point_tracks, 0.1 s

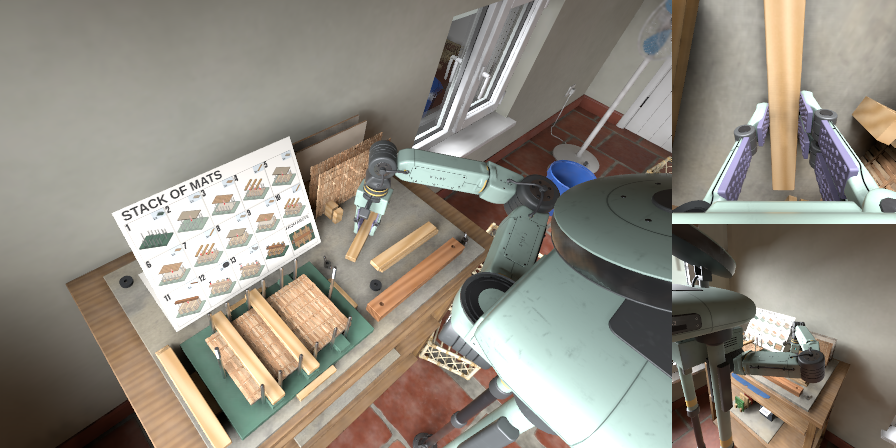R 84 8 1136, -11 65 76, -91 -36 18, 29. Base. Camera 891, 11 -65 -76
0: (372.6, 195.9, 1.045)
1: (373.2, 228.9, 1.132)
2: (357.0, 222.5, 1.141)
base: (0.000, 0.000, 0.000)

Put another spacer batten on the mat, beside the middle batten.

0: (373.2, 193.9, 1.039)
1: (368.8, 225.3, 1.128)
2: (362.2, 222.7, 1.131)
